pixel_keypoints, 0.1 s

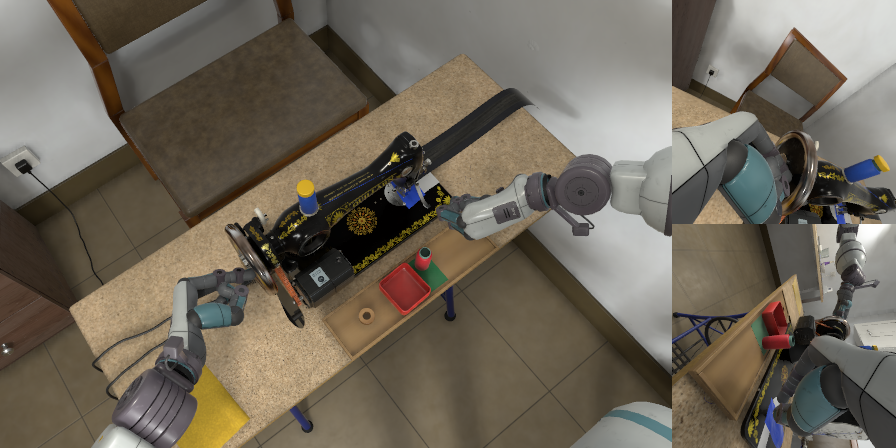R 222 -34 1068, -40 -22 89, -82 52 -23, 0, tips 21 46 153, 25 70 155, 9 55 92. L -144 92 914, 76 -35 55, 65 50 -57, 0, tips 30 -54 100, 25 -65 155, 8 -54 93. Base. Camera 1800, -3 -41 -91

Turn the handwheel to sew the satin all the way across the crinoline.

R655491502620466502610477501t500500500i500500500m500500500 L330585504402546503395535503t500500500i500503500m500500500 B500500500
